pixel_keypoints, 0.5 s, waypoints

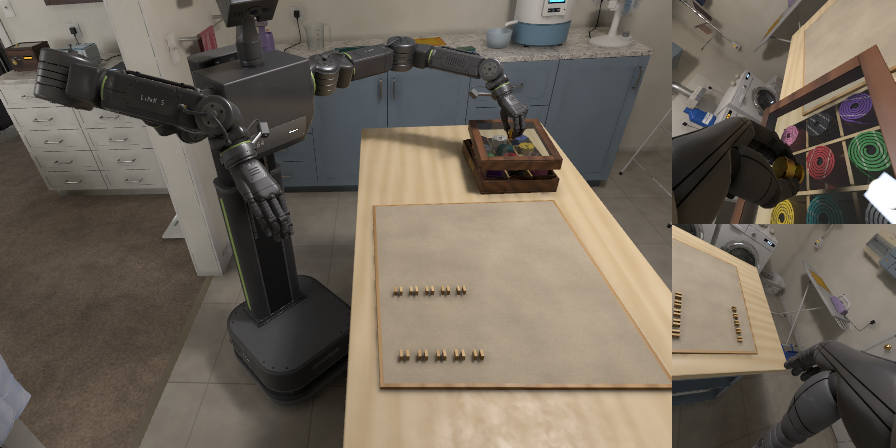R -118 -8 797, 7 81 59, 65 41 -64, 81, tips 13 -10 103, 18 89 104, 3 90 105, -11 90 102, -24 88 86. L 542 -280 1339, 20 81 55, -45 -42 79, 11, tips 12 -30 104, 21 -54 105, 5 -53 104, -9 -36 47, -18 -35 43. Base. Camera 723, -7 -81 -59

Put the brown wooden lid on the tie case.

R425406500 L675308504670363500676366507t501488496i499508498m500505498r500500500l500500500 B500500500
